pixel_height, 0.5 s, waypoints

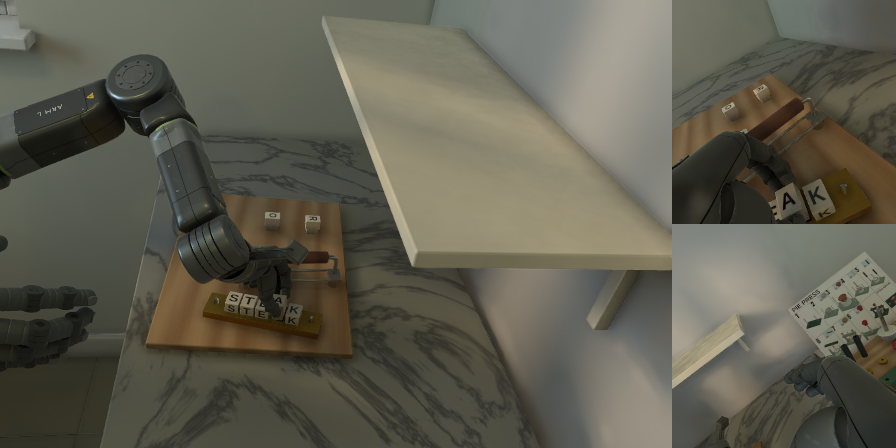R -216 342 370, 51 34 79, 84 1 -54, 96, tips 15 -12 123, 21 106 124, 4 106 125, -13 107 122, -28 104 102. L -15 635 676, 29 96 1, -14 5 -99, 24, tips 16 -27 124, 24 -66 125, 6 -66 125, -10 -43 56, -22 -41 51. Base. Camera 691, 7 57 82, 99 -13 0

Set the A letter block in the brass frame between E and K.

R035273348500500500500 L278306047508500506485t502481494i499510497m500508497r500501501l501500501 B500500500
